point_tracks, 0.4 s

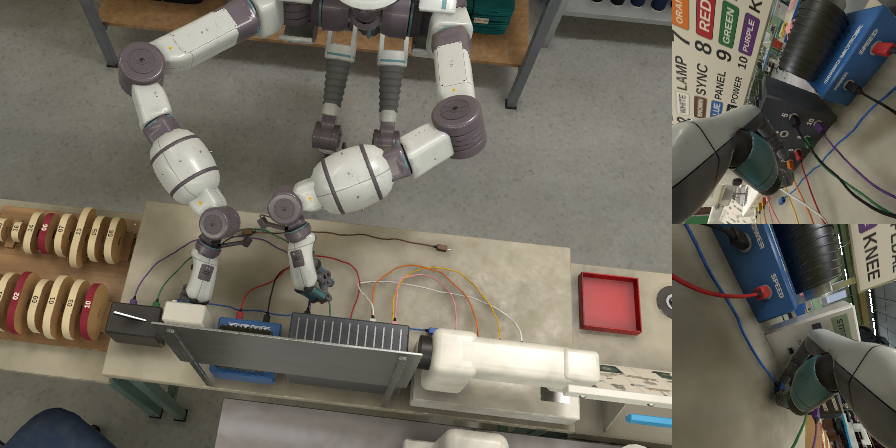R -398 201 1816, -58 45 68, 2 84 -54, 1, tips 20 43 153, 24 74 155, 8 54 90. L -21 162 1714, 56 46 69, 8 -86 51, 7, tips 21 -38 153, 24 -78 155, 9 -54 92. Base. Camera 1757, 1 -42 -91
0: (204.4, 281.5, 1.734)
1: (184.2, 295.8, 1.822)
2: (183.3, 303.0, 1.810)
3: (0.020, 0.043, 0.153)
4: (0.024, 0.074, 0.155)
5: (0.008, 0.054, 0.090)
10: (297.8, 268.0, 1.631)
11: (327.1, 283.2, 1.721)
12: (326.2, 293.1, 1.707)
13: (0.021, -0.038, 0.153)
14: (0.024, -0.078, 0.155)
15: (0.009, -0.054, 0.092)
base: (0.000, 0.000, 0.000)

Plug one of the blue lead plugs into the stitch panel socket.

0: (204.9, 277.2, 1.726)
1: (184.5, 292.1, 1.813)
2: (183.7, 299.0, 1.802)
3: (0.023, 0.052, 0.151)
4: (0.025, 0.066, 0.152)
5: (0.009, 0.054, 0.084)
10: (297.9, 268.1, 1.632)
11: (327.2, 283.2, 1.721)
12: (326.2, 293.3, 1.707)
14: (0.023, -0.078, 0.154)
